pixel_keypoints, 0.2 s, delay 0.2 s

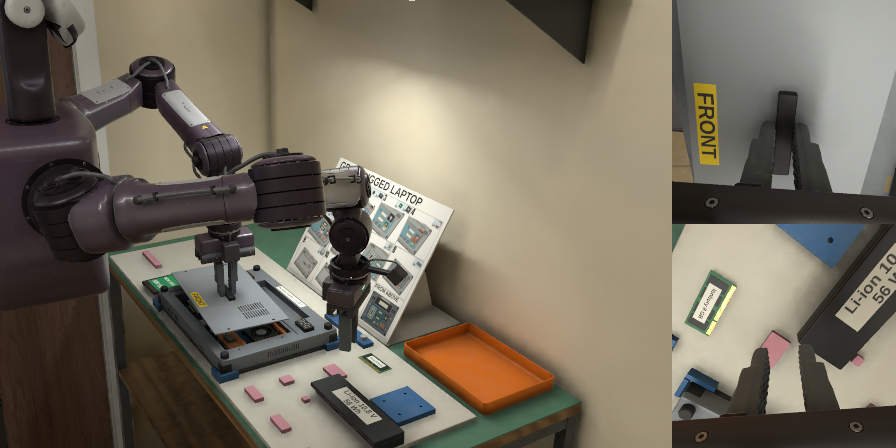R 22 206 1377, -2 93 36, -31 34 -89, 23. L -223 132 1580, -1 93 36, 90 -15 42, 13. Base. Camera 1564, 1 -93 -36

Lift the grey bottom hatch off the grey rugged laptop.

R512579502515662501506678501 L379496540386574536377574542 B500500500
